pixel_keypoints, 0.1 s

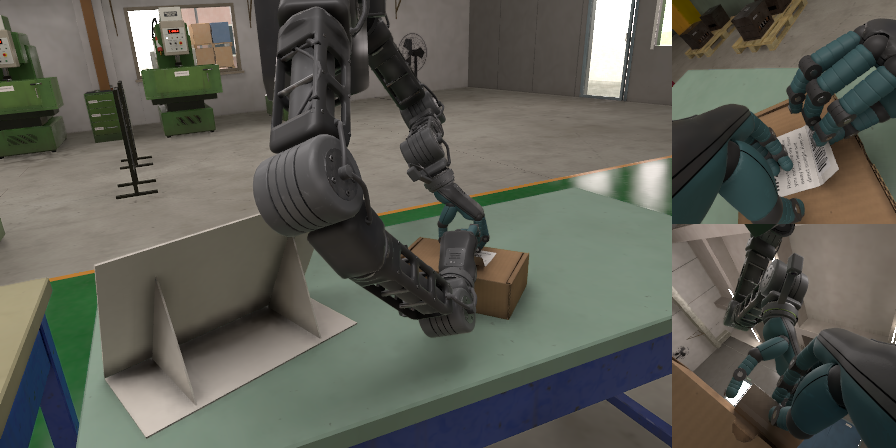R 251 58 978, 45 10 89, 1 -99 11, 2, tips 17 37 124, 21 55 124, 4 52 121, -13 73 121. L 259 53 1042, -7 95 30, -94 -16 31, 32, tips 15 -21 124, 21 -67 125, 4 -70 124, -13 -72 121. Base. Camera 521, -7 -94 -35

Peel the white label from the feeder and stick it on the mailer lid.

R616540489625555494628529493t499492500i500509501m500510502r500505500 L628466507602540511634551507t500500500i501479502m499491504r499493501 B500500500
